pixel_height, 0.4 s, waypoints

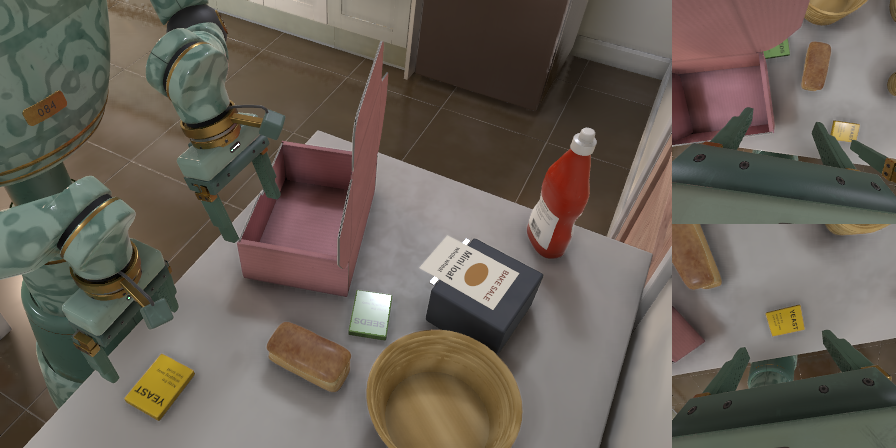R -240 644 396, 1 100 1, -48 1 -88, 102. L -113 591 558, 26 95 -15, -53 1 -85, 83. Base. Camera 781, 0 74 67, 100 0 0

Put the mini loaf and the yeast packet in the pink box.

R139337132499500500497 L267227219485494478493 B500500500
